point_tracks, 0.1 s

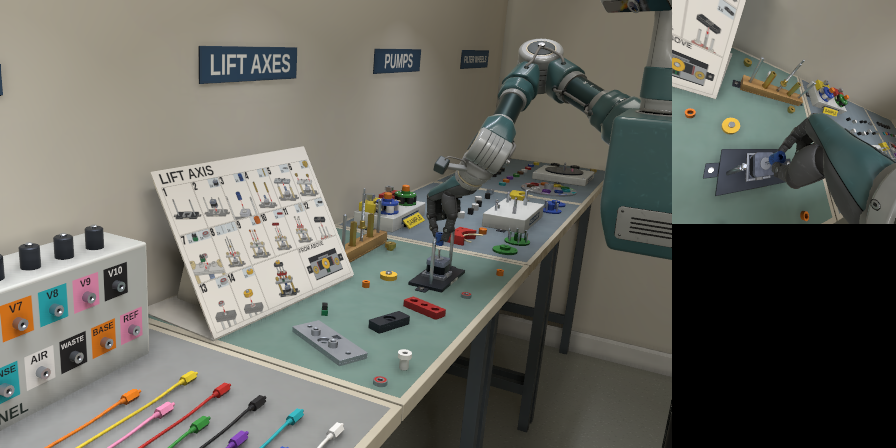R 224 19 1444, -4 96 27, -51 -25 82, 7, tips 15 30 124, 16 60 125, 7 45 64, -10 42 57, -22 42 52. Base. Camera 504, 5 -96 -27
0: (444.0, 177.3, 1.412)
1: (443.2, 233.7, 1.433)
2: (435.2, 230.4, 1.455)
3: (0.015, 0.030, 0.124)
4: (0.016, 0.060, 0.125)
5: (0.007, 0.045, 0.064)
6: (-0.010, 0.042, 0.057)
7: (-0.022, 0.042, 0.052)
base: (0.000, 0.000, 0.000)

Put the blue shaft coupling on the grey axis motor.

0: (443.7, 177.4, 1.412)
1: (441.9, 233.3, 1.436)
2: (436.0, 230.9, 1.452)
3: (0.016, 0.037, 0.123)
4: (0.016, 0.053, 0.123)
5: (0.006, 0.045, 0.064)
6: (-0.011, 0.042, 0.057)
7: (-0.021, 0.042, 0.052)
